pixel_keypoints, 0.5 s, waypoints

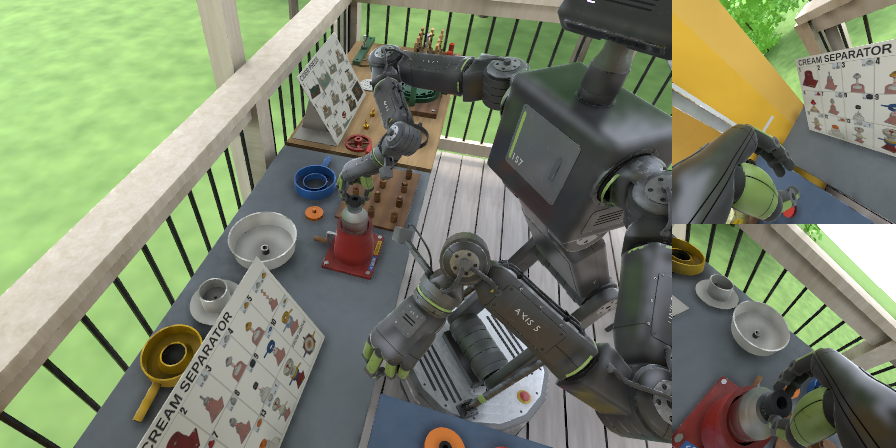R 51 -66 1098, 0 71 71, -96 -19 19, 26, tips 14 26 124, 24 66 126, 6 67 125, -10 43 56, -22 42 51. L 82 221 676, -3 72 70, 79 -41 46, 17, tips 15 -31 124, 24 -63 125, 6 -63 125, -10 -40 66, -21 -39 60. Base. Camera 964, -1 -69 -72

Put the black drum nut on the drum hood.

R519407501529465498508457506t501493499i500510499m500506500r500497505l500498504 L559638500t500500501i500501500m500500500r500500500l500500500 B500500500
